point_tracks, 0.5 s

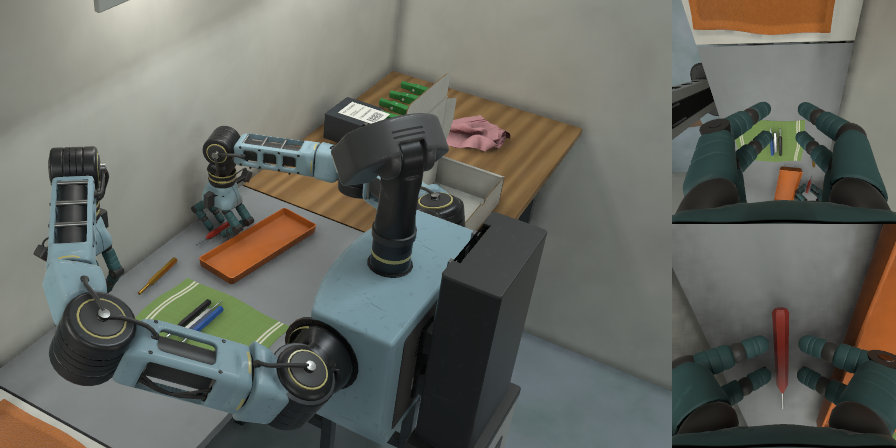R -252 18 1986, -7 82 57, 81 38 -45, 25, tips 19 -21 109, 19 20 109, -19 21 109, -19 -21 109. L -399 99 1443, -6 82 57, -85 -35 40, 27, tips 19 22 131, 19 -22 131, -19 -22 131, -19 22 131. Base. Camera 1162, 7 -82 -57
0: (221.4, 185.7, 1.918)
1: (214.1, 227.5, 1.996)
2: (229.4, 235.1, 1.976)
3: (0.019, -0.021, 0.109)
4: (0.019, 0.020, 0.109)
5: (-0.019, 0.021, 0.109)
6: (-0.019, -0.021, 0.109)
10: (80.8, 223.8, 1.374)
11: (77.3, 279.1, 1.452)
12: (98.9, 290.0, 1.433)
13: (0.019, 0.022, 0.131)
14: (0.019, -0.022, 0.131)
15: (-0.019, -0.022, 0.131)
16: (-0.019, 0.022, 0.131)
base: (0.000, 0.000, 0.000)

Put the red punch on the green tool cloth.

0: (221.4, 185.7, 1.918)
1: (216.8, 228.8, 1.993)
2: (226.5, 233.7, 1.980)
3: (0.019, -0.012, 0.109)
4: (0.019, 0.012, 0.109)
5: (-0.019, 0.012, 0.109)
6: (-0.019, -0.012, 0.109)
10: (80.9, 223.7, 1.374)
11: (77.4, 279.0, 1.452)
12: (99.0, 290.0, 1.433)
13: (0.019, 0.021, 0.131)
